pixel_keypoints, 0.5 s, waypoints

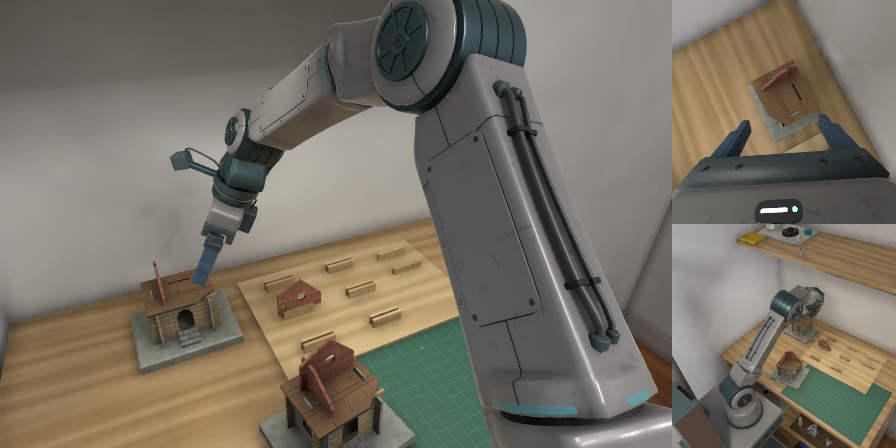R -211 54 755, -44 79 43, -6 -50 86, 97. Base. Camera 592, 1 -86 -51

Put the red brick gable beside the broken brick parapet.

R442485477397589518443533505 B500500500
